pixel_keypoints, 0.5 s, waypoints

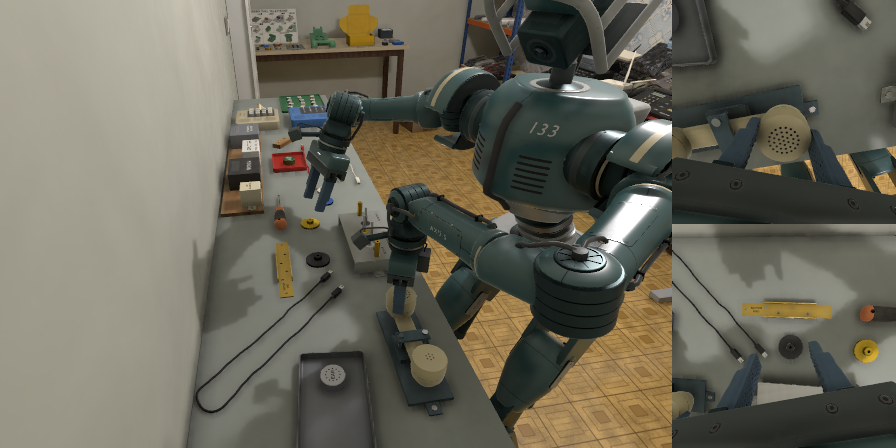R -48 -55 944, -31 87 38, -41 -48 77, 58. L 126 141 821, 0 85 53, 25 -52 82, 56. Base. Camera 629, -1 -85 -53

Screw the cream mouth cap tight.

R494386499484473499472450499 L568531499566583509561632488 B500500500
